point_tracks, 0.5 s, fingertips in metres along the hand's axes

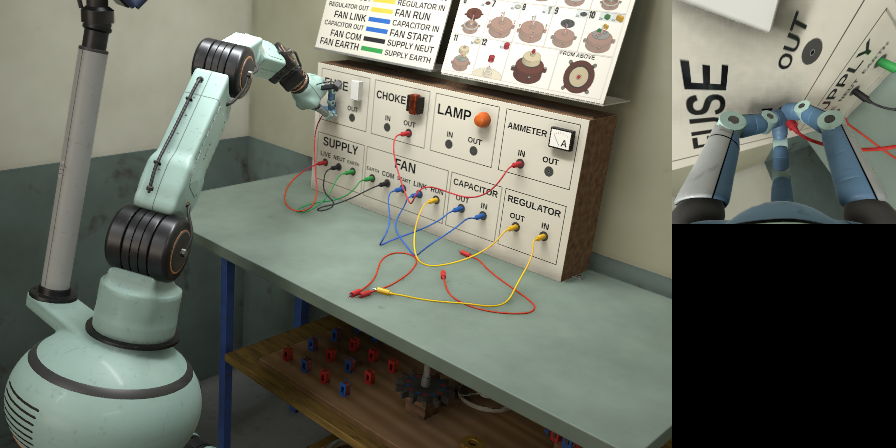R -15 -297 2010, 50 33 80, -55 83 0, 0, tips 0 -4 141, 9 0 144, -10 0 144. Base. Camera 630, 7 -94 -34
0: (304.9, 88.3, 1.914)
1: (331.3, 106.6, 2.010)
2: (327.1, 112.9, 2.010)
3 thumb: (0.000, -0.004, 0.141)
4 index: (0.009, 0.000, 0.144)
5 middle: (-0.010, 0.000, 0.144)
base: (0.000, 0.000, 0.000)

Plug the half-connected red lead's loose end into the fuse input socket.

0: (303.4, 90.0, 1.911)
1: (331.9, 105.2, 2.007)
2: (323.5, 117.8, 2.007)
3 thumb: (0.000, 0.008, 0.133)
4 index: (-0.020, -0.011, 0.122)
5 middle: (0.018, -0.011, 0.122)
base: (0.000, 0.000, -0.001)
